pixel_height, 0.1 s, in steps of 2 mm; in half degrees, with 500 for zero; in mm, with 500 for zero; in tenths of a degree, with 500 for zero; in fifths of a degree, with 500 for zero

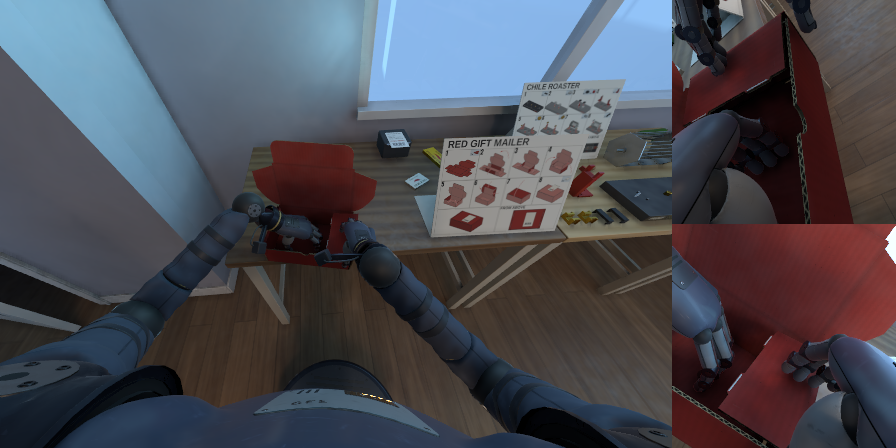R 24 525 336, -21 95 23, 0 -23 97, 86, tips 15 -4 124, 21 97 125, 5 97 125, -13 98 122, -27 97 106. L -102 588 369, 0 100 3, -98 0 -18, 63, tips 13 -9 124, 21 -88 125, 4 -86 125, -12 -85 122, -27 -87 109. Base. Head 5 52. Camera 1404, 0 78 62, 100 0 0

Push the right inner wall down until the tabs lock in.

R344249432493500500485t500499500i500500500m496486501r501498500l500501500 L302251401497501502473t503479498i500512500m500506500r500500500l500500499 B500500500
